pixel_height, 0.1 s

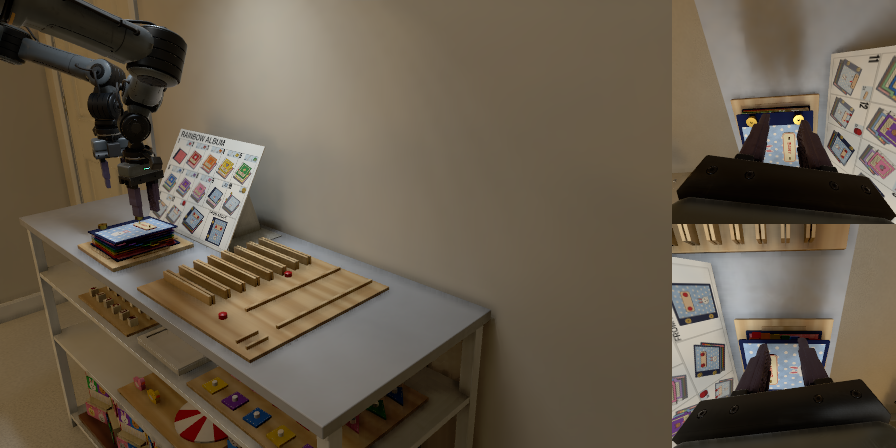R -481 419 1288, 0 100 0, -57 0 -82, 39. L -612 392 1452, 0 100 0, 86 -1 51, 40. Base. Camera 555, 0 34 94, 100 1 0

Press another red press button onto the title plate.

R145208136500500500500 L117181163500500500500 B497446501
